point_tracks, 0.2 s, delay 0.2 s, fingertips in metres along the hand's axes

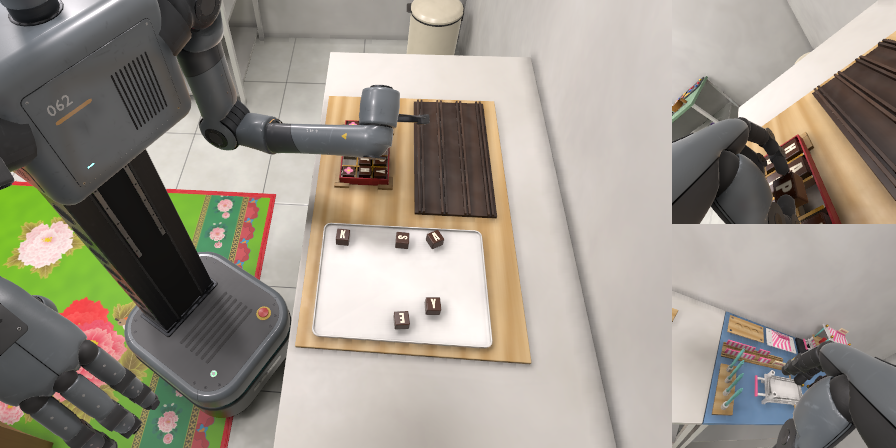R -224 138 439, 3 56 83, 82 45 -34, 96, tips 17 -13 122, 29 106 123, 6 107 125, -18 107 121. L 102 -201 1116, 3 55 83, 2 83 -55, 12, tips 17 -26 108, 25 -64 109, 6 -44 67, -13 -42 59. Camera 890, -3 -56 -83
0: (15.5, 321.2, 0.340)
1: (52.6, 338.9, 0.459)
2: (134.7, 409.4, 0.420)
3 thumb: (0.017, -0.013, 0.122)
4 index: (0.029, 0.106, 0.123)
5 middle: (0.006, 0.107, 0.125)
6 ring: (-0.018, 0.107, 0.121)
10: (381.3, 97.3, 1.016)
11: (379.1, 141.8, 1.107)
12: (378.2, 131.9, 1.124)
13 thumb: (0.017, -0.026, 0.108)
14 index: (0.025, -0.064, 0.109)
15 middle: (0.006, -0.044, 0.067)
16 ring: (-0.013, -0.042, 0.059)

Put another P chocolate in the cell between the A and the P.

0: (13.4, 323.4, 0.340)
1: (51.6, 339.9, 0.459)
2: (133.3, 411.1, 0.419)
10: (381.8, 100.0, 1.026)
11: (379.2, 141.9, 1.121)
12: (378.0, 135.7, 1.132)
13 thumb: (0.017, -0.029, 0.107)
14 index: (0.025, -0.060, 0.107)
15 middle: (0.006, -0.045, 0.067)
